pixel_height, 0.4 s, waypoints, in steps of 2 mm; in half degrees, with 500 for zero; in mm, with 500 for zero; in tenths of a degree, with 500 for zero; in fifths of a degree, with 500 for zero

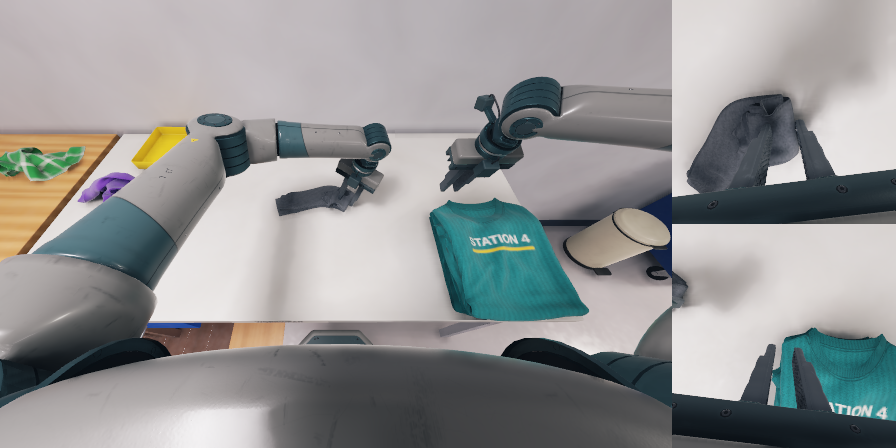R 307 454 411, 0 97 25, 100 -1 1, 24. L 37 604 488, -22 97 11, 85 24 -46, 34. Base. Head 0 57. Camera 1428, 0 84 54, 100 0 0

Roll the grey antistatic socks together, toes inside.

R449185487500500500500 L346199408500500500500 B500500500 E500500
